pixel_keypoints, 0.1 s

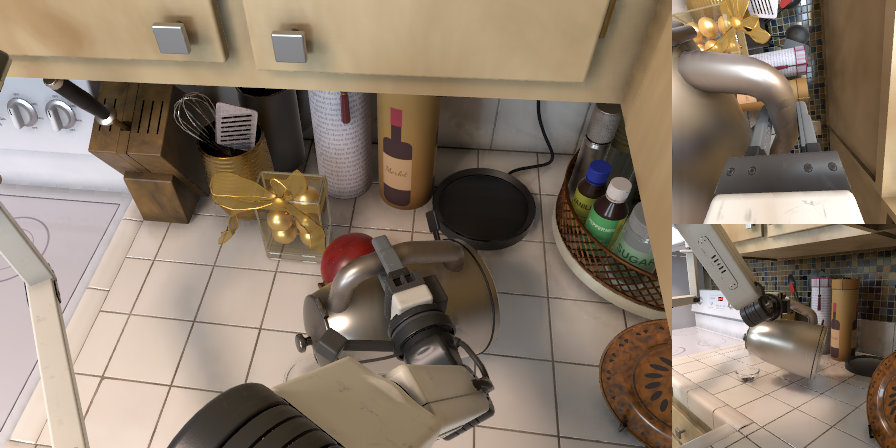R 54 38 684, -33 -71 62, -4 -64 -76, 27. Camera 1740, -7 -64 -77

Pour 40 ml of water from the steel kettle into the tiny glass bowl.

R587673494544558490543530500
